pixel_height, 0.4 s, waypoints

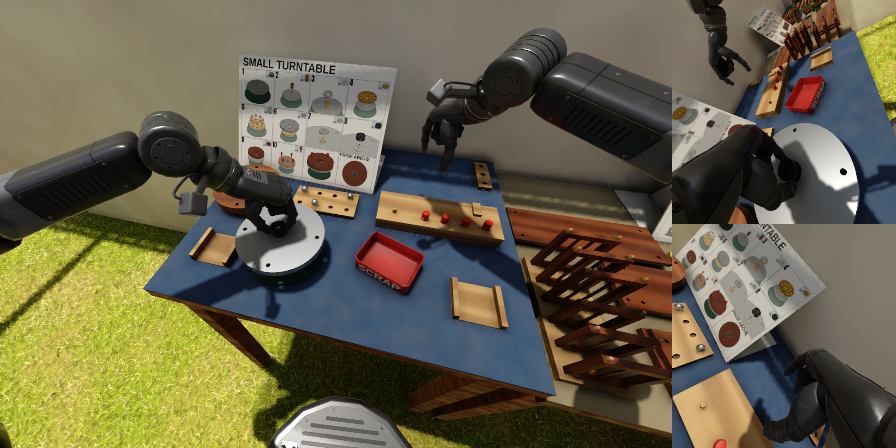R 208 314 467, 0 100 0, -20 0 98, 48, tips 15 4 125, 15 89 125, 7 44 74, -10 40 66, -22 39 59. L -120 372 316, -1 100 0, -94 -1 -33, 14, tips 14 -27 124, 15 -67 126, 7 -44 65, -10 -41 58, -21 -40 52. Base. Head 6 40. Camera 465, -1 76 65, 100 2 0

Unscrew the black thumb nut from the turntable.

R433154151t500501500i500500500m500500500r500500500l500500500 L277226093500409500487t502483495i503521494m500498498r499498498l500498498 B500500500
